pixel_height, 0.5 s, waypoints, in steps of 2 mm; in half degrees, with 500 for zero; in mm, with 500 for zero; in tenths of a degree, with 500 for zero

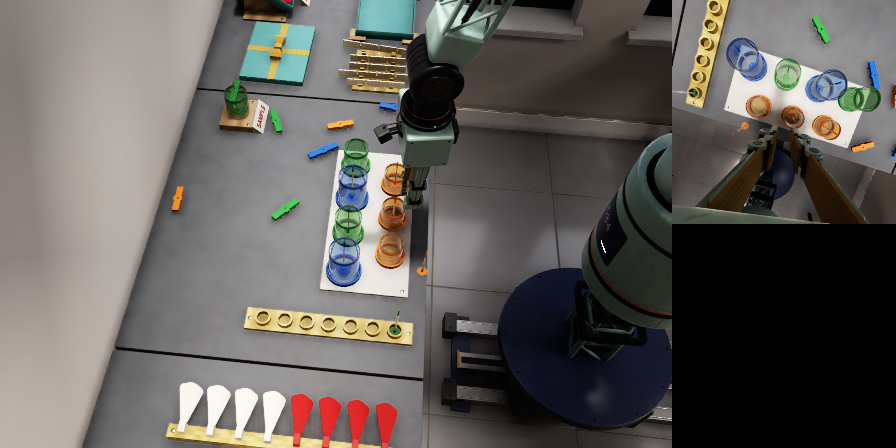R 154 1029 750, -1 100 2, -7 -2 100, 23. Base. Camera 1979, 0 84 55, 100 0 0

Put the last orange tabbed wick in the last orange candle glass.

R425242467498500499500 B500500500
